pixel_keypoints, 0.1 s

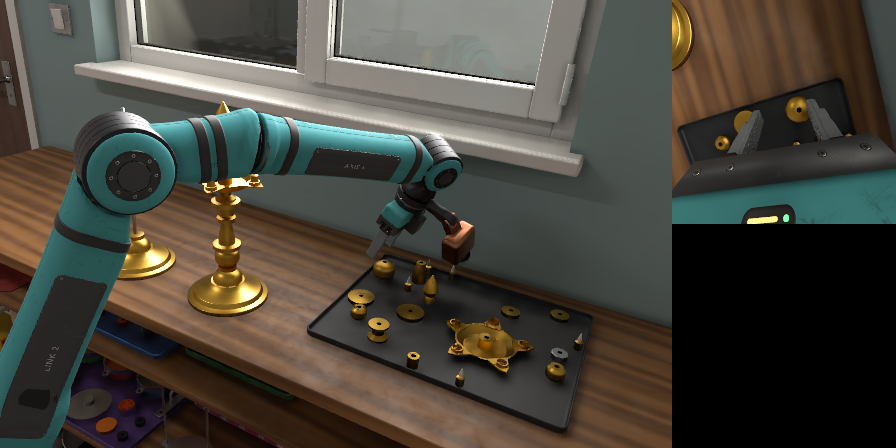R 96 45 1174, -39 71 58, 55 -32 77, 62. Base. Camera 622, 6 -90 -42

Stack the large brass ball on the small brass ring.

R577478521542549519559529519 B500500500
